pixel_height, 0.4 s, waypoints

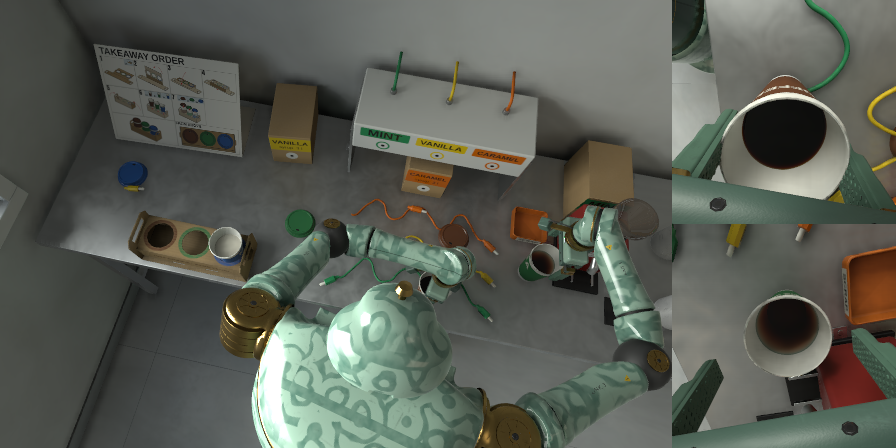R 577 1101 357, 0 100 0, 17 0 99, 110. L 277 1176 288, -1 100 0, 42 0 91, 77. Base. Camera 1277, 1 93 37, 100 -1 0

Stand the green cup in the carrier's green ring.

R553254176 L433277144500501500496 B500500500
